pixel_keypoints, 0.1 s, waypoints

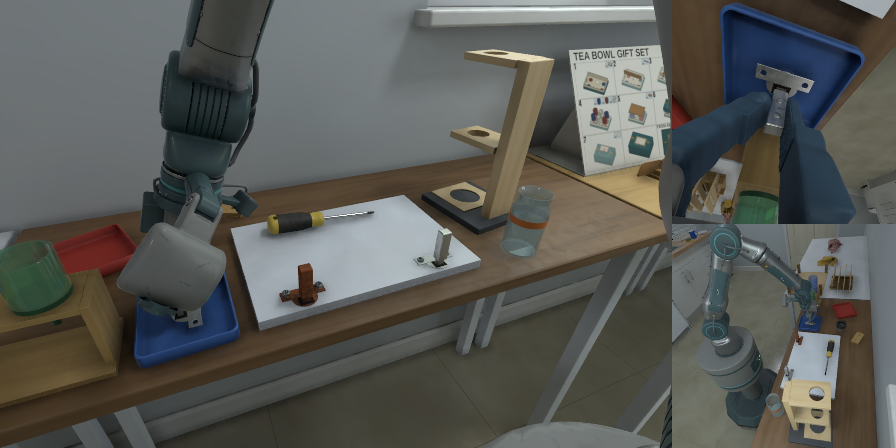R -205 91 462, -31 86 40, 39 50 -77, 16. Base. Camera 378, 1 -85 -53

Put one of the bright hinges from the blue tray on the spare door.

R349483498336597494337619505 B500500500
